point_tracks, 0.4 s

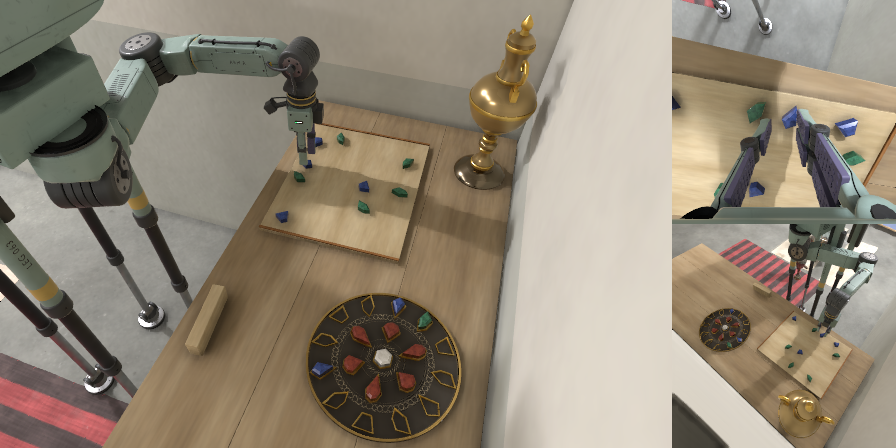R -76 -175 1111, -1 65 76, 12 -75 65, 32. Base. Camera 794, 0 -65 -76
0: (301.3, 110.1, 1.020)
1: (302.0, 158.4, 1.094)
2: (305.5, 144.7, 1.128)
base: (0.000, 0.000, 0.000)

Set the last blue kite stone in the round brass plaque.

0: (302.0, 112.9, 1.033)
1: (302.6, 160.3, 1.108)
2: (306.1, 146.5, 1.141)
